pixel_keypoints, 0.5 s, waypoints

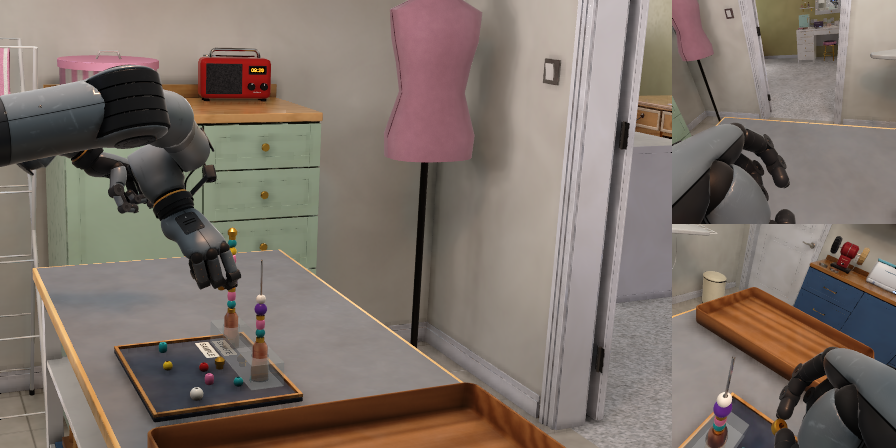R -183 103 1544, 20 90 38, 53 23 -82, 1, tips 17 32 107, 25 56 109, 6 44 69, -13 41 61. L -368 -24 1856, 39 92 -6, -56 18 -81, 10, tips 17 -28 107, 26 -64 109, 6 -44 75, -13 -40 66. Base. Camera 640, 4 -97 -23

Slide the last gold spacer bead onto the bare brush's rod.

R399450500414551499419554502t500501500i500499499m500500500r500500500 L285394500301482499314478501t500500500i499500500m500500500r500500500 B500500500
